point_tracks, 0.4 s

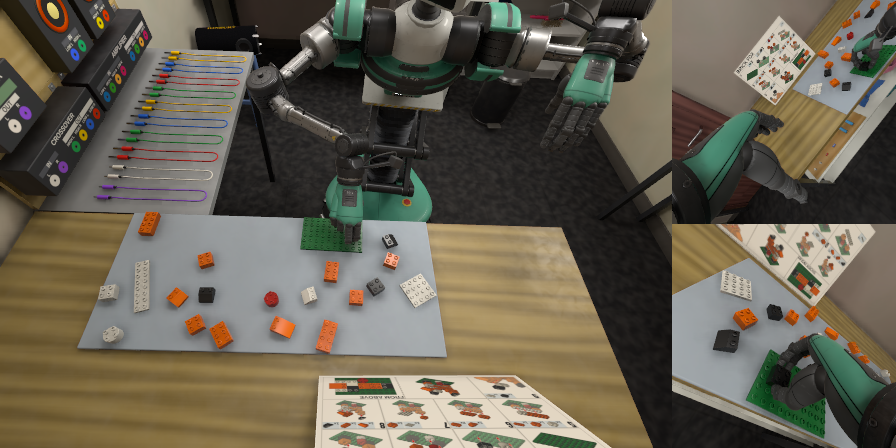R 40 16 816, -3 53 85, -6 84 -53, 26, tips 15 26 124, 24 67 125, 6 67 125, -10 42 56, -22 41 51. L 454 -210 672, -3 52 85, 37 -79 50, 96, tips 15 12 123, 21 -106 124, 4 -106 125, -13 -107 122, -28 -104 102. Base. Camera 739, 3 -53 -85
0: (354.2, 201.9, 0.714)
1: (350.9, 221.8, 0.828)
2: (350.3, 237.1, 0.803)
3: (0.015, 0.026, 0.124)
4: (0.024, 0.067, 0.125)
5: (0.006, 0.067, 0.125)
6: (-0.010, 0.042, 0.056)
7: (-0.022, 0.041, 0.051)
10: (588.9, 71.7, 0.570)
11: (549.5, 107.8, 0.701)
12: (547.7, 142.2, 0.644)
13: (0.015, 0.012, 0.123)
14: (0.021, -0.106, 0.124)
15: (0.004, -0.106, 0.125)
16: (-0.013, -0.107, 0.122)
17: (-0.028, -0.104, 0.102)
base: (0.000, 0.000, 0.000)

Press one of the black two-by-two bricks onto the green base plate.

0: (353.6, 202.0, 0.712)
1: (350.3, 224.3, 0.822)
2: (350.0, 234.7, 0.805)
3: (0.018, 0.054, 0.114)
4: (0.022, 0.052, 0.120)
5: (0.005, 0.053, 0.120)
6: (-0.010, 0.043, 0.056)
7: (-0.021, 0.041, 0.052)
10: (588.9, 71.7, 0.570)
11: (549.5, 107.8, 0.701)
12: (547.6, 142.3, 0.643)
